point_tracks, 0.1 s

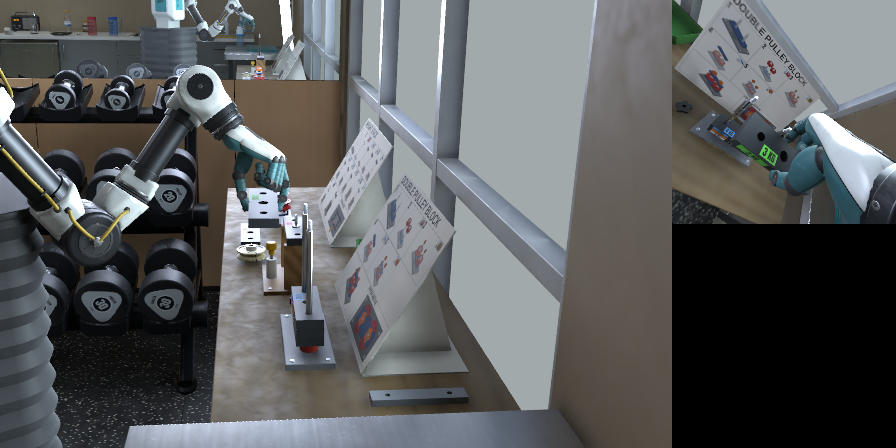R -127 -35 1370, 0 99 13, 99 -1 11, 25, tips 15 19 124, 15 75 125, 6 45 62, -10 43 56, -22 42 51. Base. Camera 661, 2 -95 -30
0: (261.1, 133.1, 1.355)
1: (248.7, 202.8, 1.368)
2: (274.9, 202.6, 1.373)
3: (0.015, 0.019, 0.124)
4: (0.015, 0.075, 0.125)
5: (0.006, 0.045, 0.062)
6: (-0.010, 0.043, 0.056)
7: (-0.022, 0.042, 0.051)
base: (0.000, 0.000, 0.000)

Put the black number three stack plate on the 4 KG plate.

0: (278.8, 128.8, 1.373)
1: (270.9, 197.8, 1.384)
2: (288.1, 197.6, 1.387)
3: (0.017, 0.049, 0.115)
4: (0.019, 0.044, 0.116)
5: (0.006, 0.044, 0.063)
7: (-0.021, 0.042, 0.051)
base: (0.000, 0.000, -0.001)
